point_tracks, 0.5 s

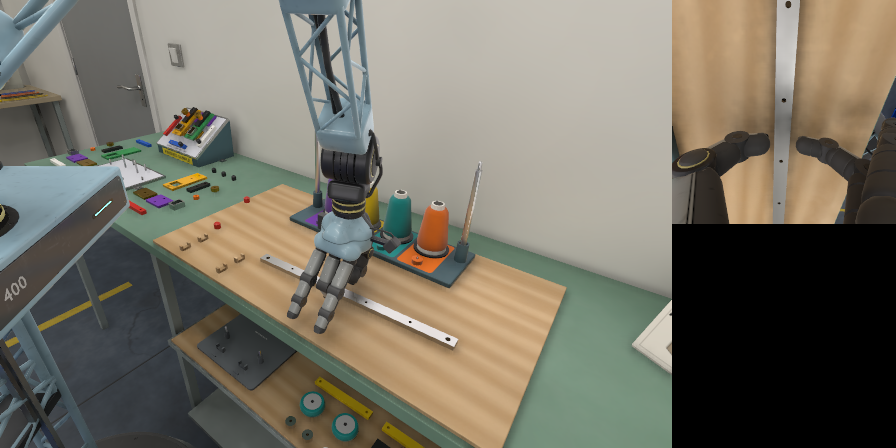R 18 130 773, -2 87 50, -57 40 -72, 30, tips 0 -29 157, 30 123 158, 0 25 158, -30 124 158. Base. Camera 526, 2 -87 -49
0: (346.2, 236.8, 0.713)
1: (350.7, 280.9, 0.791)
2: (336.9, 293.8, 0.755)
3: (0.000, -0.029, 0.157)
4: (0.030, 0.123, 0.158)
5: (0.000, 0.025, 0.158)
6: (-0.030, 0.124, 0.158)
base: (0.000, 0.000, 0.000)

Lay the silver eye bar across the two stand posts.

0: (346.2, 236.6, 0.713)
1: (351.1, 280.4, 0.792)
2: (336.5, 294.0, 0.754)
3: (0.000, -0.029, 0.158)
4: (0.030, 0.126, 0.155)
5: (0.000, 0.027, 0.160)
6: (-0.030, 0.125, 0.157)
